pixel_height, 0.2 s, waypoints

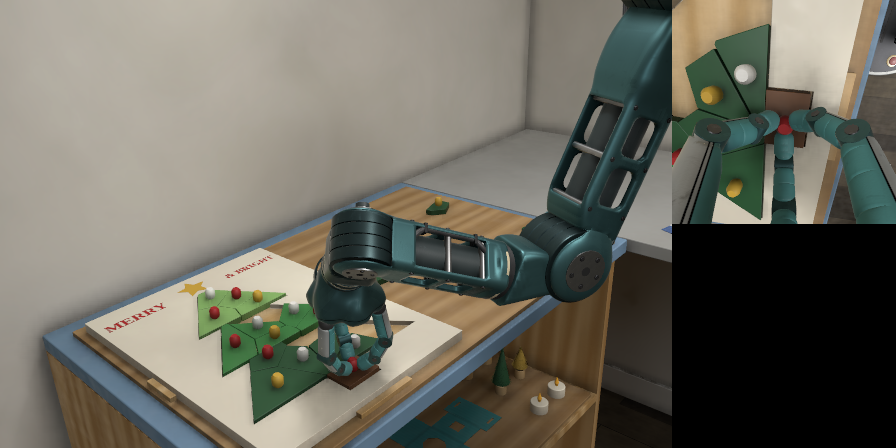R -10 518 767, 2 99 17, 33 15 -93, 10, tips 0 -14 152, 12 7 152, -11 6 152. Base. Camera 566, -2 39 92, 100 6 0

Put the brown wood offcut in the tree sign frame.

R351358048500500500490t500503499i495498498m504498498 B500500500
